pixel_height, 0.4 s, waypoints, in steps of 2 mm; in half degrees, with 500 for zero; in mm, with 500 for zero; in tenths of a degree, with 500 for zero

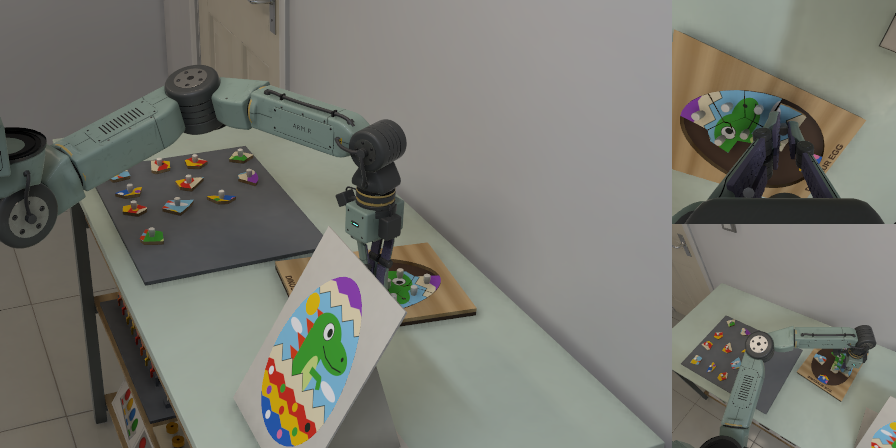R 77 880 1450, 0 100 0, -76 0 -65, 9. Base. Camera 1766, 1 47 88, 100 -2 0

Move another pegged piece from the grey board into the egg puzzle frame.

R369292431500501500491 B500500500
